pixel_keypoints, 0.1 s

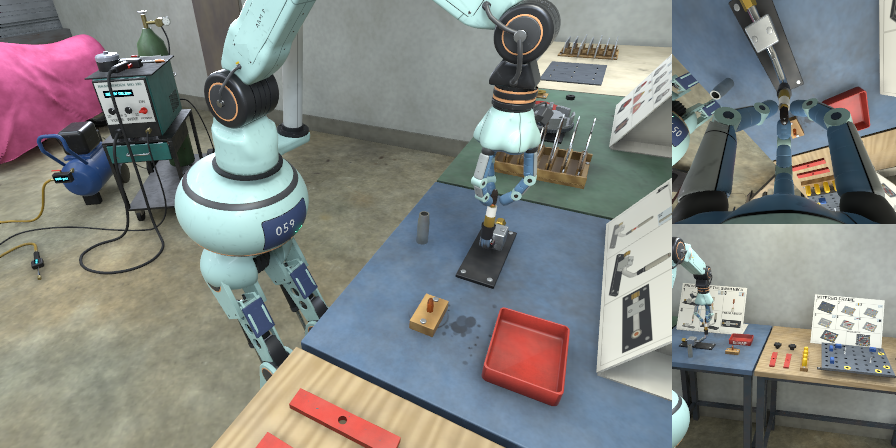R 265 -49 692, 4 84 55, 6 54 -84, 17, tips 0 -17 146, 14 8 147, -14 8 146. Base. Camera 518, -4 -83 -55

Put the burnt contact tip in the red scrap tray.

R670352500658447500655464500t500501500i500500500m500500500 B500500500
